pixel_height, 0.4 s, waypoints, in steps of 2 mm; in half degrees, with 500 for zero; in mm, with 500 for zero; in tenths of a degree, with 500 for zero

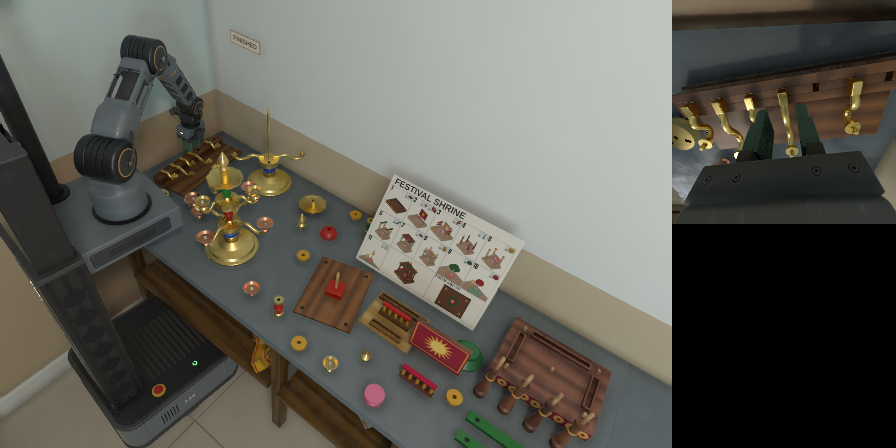R -463 1027 1418, -12 99 7, 48 0 88, 30. Base. Camera 1879, 7 70 71, 100 -9 0

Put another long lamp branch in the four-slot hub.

R192153405500502500500 B500500500
